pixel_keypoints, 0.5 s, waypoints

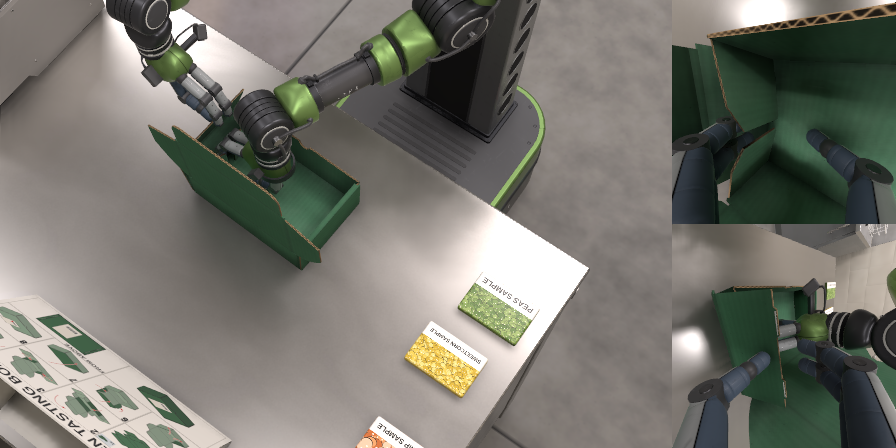R -201 -182 1819, 60 69 41, 51 7 -86, 30, tips 0 -24 145, 12 23 146, -12 23 146. L -160 -102 1920, -43 3 90, 66 69 29, 56, tips 0 33 144, 12 -40 147, -12 -40 147. Base. Camera 1752, -1 -40 -92

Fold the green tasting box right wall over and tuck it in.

R315242508355324510368323509t500501500i500500499m500500499 L443416505425436504396387497t500506501i500501500m500501500 B500500500
